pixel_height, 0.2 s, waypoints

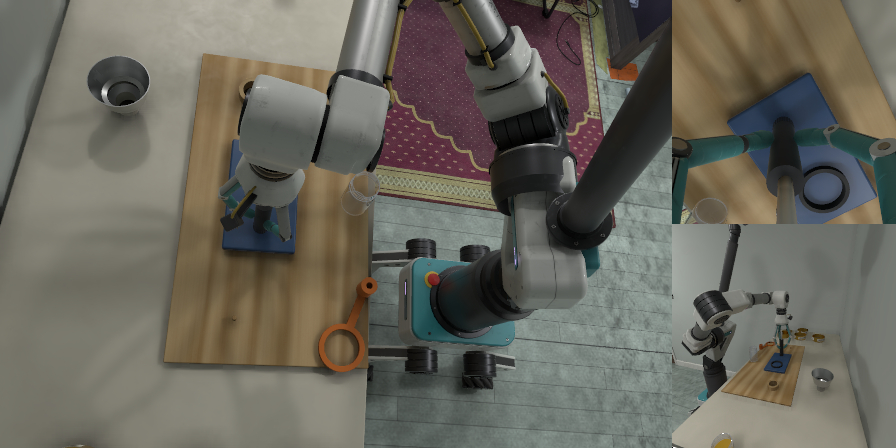R 29 723 258, 0 100 2, -47 -2 88, 21, tips 0 -17 199, 15 8 199, -14 9 199. Camera 817, 18 93 32, 98 -19 0

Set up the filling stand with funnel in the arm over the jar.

R262213093498494500502t500499500i500501500m498501500
